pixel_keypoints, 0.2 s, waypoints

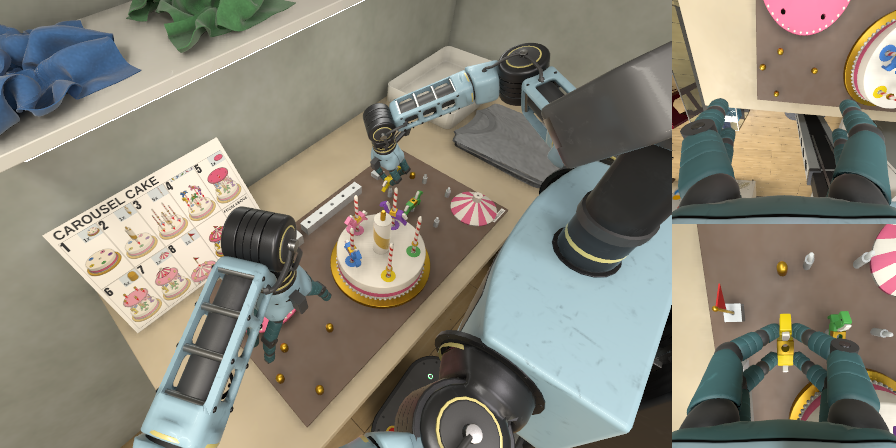R 159 -141 1005, 27 41 87, 69 55 -47, 7, tips 18 -10 130, 19 13 130, -19 16 131, -19 -13 131. L -74 153 579, 6 62 79, 65 -62 44, 112, tips 19 66 131, 19 -66 131, -19 -66 131, -19 66 131. Base. Camera 1664, -6 -61 -79

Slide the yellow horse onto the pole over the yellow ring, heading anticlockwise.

R548362434554402438559408441t500509496i500484493m500484493r500516493 L441584500481595500425684500 B500500500
